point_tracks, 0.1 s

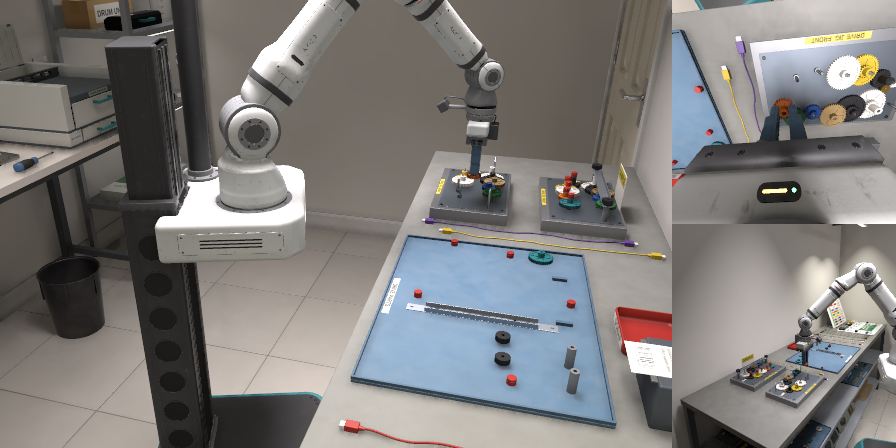R 334 -134 1461, 0 91 41, 28 -40 87, 13. Base. Camera 615, 0 -91 -42
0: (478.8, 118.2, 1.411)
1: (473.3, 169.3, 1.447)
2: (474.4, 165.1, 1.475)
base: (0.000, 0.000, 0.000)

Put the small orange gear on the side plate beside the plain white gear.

0: (469.2, 113.6, 1.454)
1: (464.3, 162.5, 1.495)
2: (465.0, 160.0, 1.513)
